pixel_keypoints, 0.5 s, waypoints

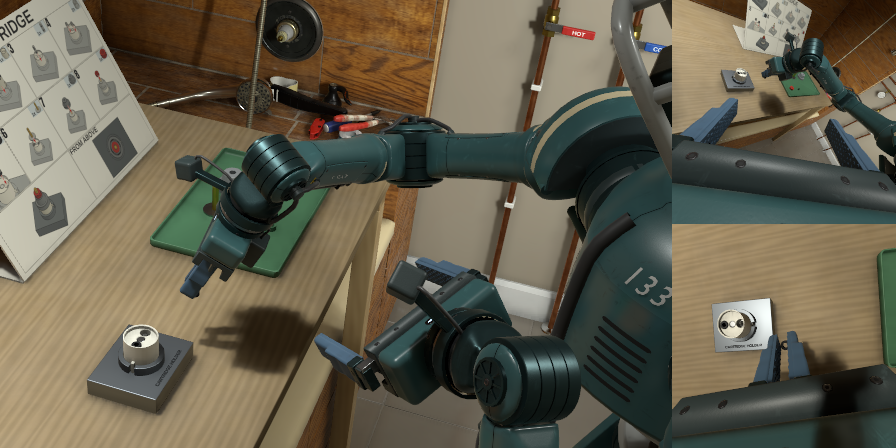R -177 73 1220, -53 65 55, 16 -56 81, 10. L 40 76 891, -47 -17 86, 77 -55 31, 110. Base. Camera 870, 9 -82 -57

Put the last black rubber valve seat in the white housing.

R376542455326648458333628456 L618679500 B500500500
